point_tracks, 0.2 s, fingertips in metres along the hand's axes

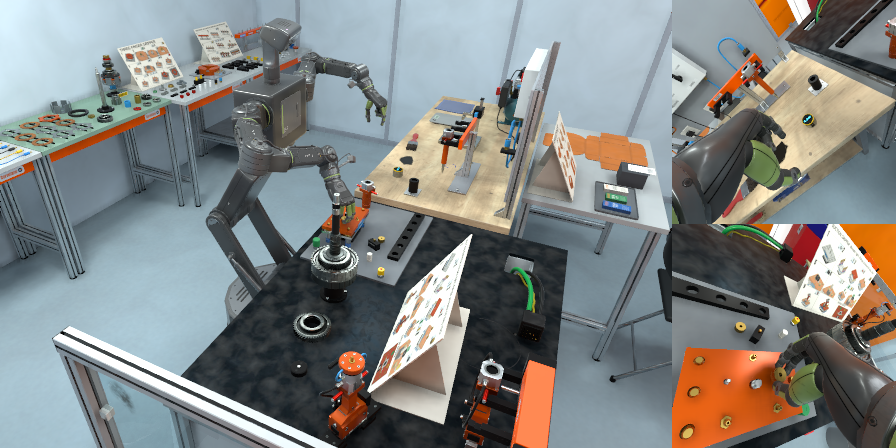R 28 -22 1672, -3 84 54, 57 46 -68, 15, tips 14 30 124, 24 62 125, 6 59 126, -10 43 56, -22 42 50. L 178 -463 2159, -3 84 54, -84 -31 44, 34, tips 15 -13 124, 15 -80 125, 6 -43 74, -10 -40 66, -21 -39 60. Base. Camera 1834, 3 -84 -54
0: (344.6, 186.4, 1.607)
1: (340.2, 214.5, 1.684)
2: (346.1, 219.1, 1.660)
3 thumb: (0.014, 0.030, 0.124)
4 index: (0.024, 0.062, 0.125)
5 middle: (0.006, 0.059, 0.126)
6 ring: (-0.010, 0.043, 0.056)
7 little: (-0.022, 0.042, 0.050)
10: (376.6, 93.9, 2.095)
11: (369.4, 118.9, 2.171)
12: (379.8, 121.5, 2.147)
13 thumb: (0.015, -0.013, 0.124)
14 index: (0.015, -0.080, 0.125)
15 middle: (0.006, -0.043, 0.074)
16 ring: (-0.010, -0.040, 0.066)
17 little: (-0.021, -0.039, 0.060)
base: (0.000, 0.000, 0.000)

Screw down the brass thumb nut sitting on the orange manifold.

0: (345.0, 185.7, 1.611)
1: (343.0, 214.7, 1.684)
2: (344.0, 217.7, 1.666)
3 thumb: (0.019, 0.049, 0.118)
4 index: (0.022, 0.050, 0.121)
5 middle: (0.006, 0.047, 0.120)
6 ring: (-0.011, 0.043, 0.056)
7 little: (-0.021, 0.042, 0.050)
10: (376.6, 93.9, 2.096)
11: (369.3, 118.9, 2.172)
12: (379.8, 121.5, 2.148)
13 thumb: (0.016, -0.013, 0.124)
14 index: (0.016, -0.080, 0.125)
15 middle: (0.006, -0.044, 0.075)
17 little: (-0.021, -0.039, 0.059)
